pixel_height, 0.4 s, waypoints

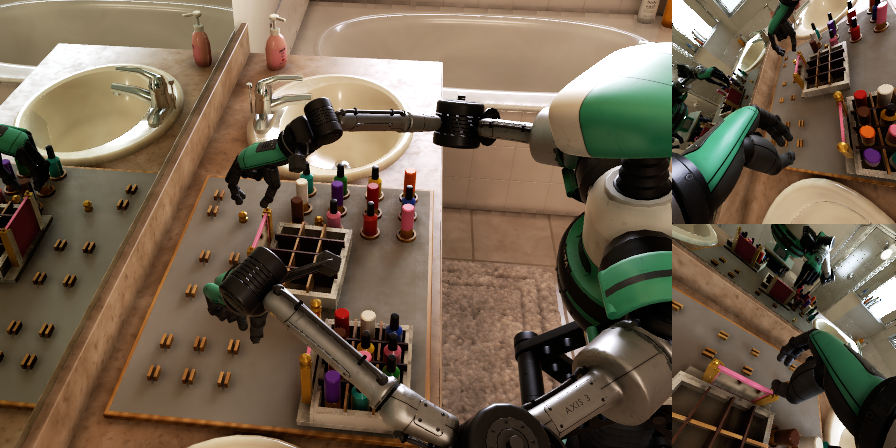R -162 818 1066, -17 99 3, -97 -17 19, 30, tips 14 25 124, 24 69 125, 6 69 125, -10 40 66, -21 39 59. L -125 767 696, 0 100 1, 39 1 -92, 14, tips 15 -32 124, 24 -61 125, 6 -61 126, -10 -40 66, -21 -40 59. Base. Camera 972, 0 64 77, 100 1 0

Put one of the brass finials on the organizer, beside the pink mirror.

R241184123499505492501t500500500i500500500m500500500r500500500l501500499 L251327205500500500499t500500500i500500500m500500500r500500499l500500499 B500500500
